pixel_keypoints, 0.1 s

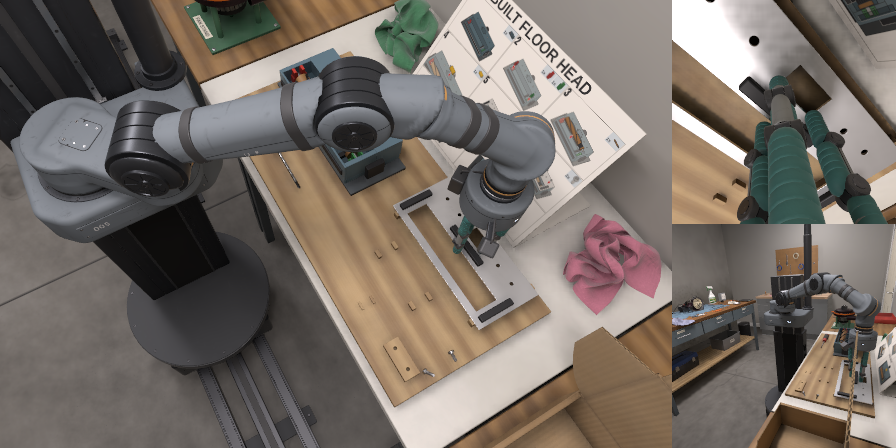R 246 31 933, 0 45 89, 88 -43 22, 37. Base. Camera 894, 0 -45 -89

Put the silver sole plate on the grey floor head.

R649478500623531502640517498 B500500500
